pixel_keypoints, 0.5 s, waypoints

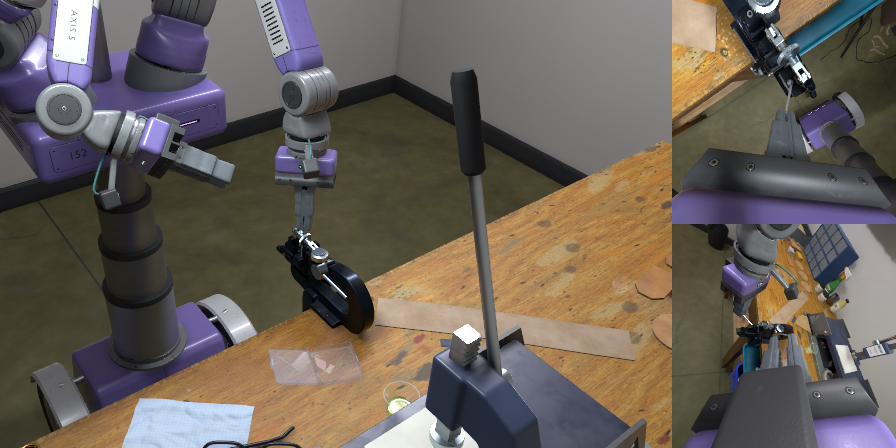R -163 -71 992, 87 34 35, 43 -20 -88, 13. L -52 -5 1164, -5 89 46, -100 -8 5, 1. Camera 765, 4 -81 -58

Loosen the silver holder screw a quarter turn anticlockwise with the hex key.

R305377500 L455394498453495496462493500
